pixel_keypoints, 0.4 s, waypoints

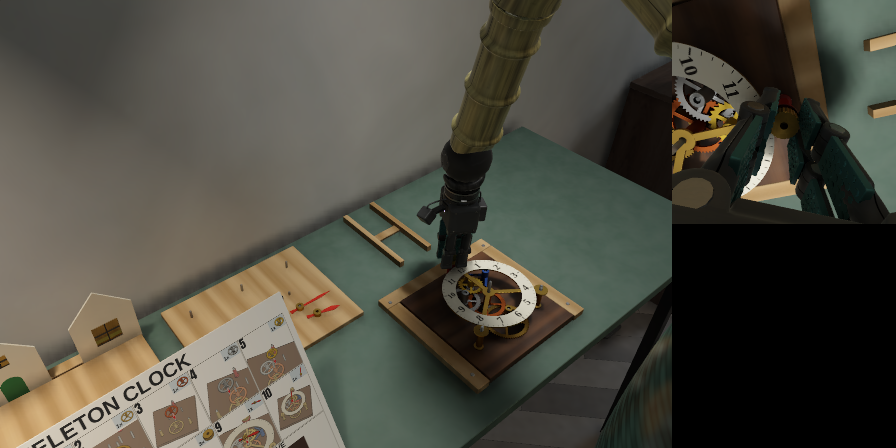R 231 61 1213, 1 77 64, -11 -63 77, 20. Base. Camera 918, -3 -77 -64

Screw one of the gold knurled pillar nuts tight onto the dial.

R621474502624558498607532505 B500500500
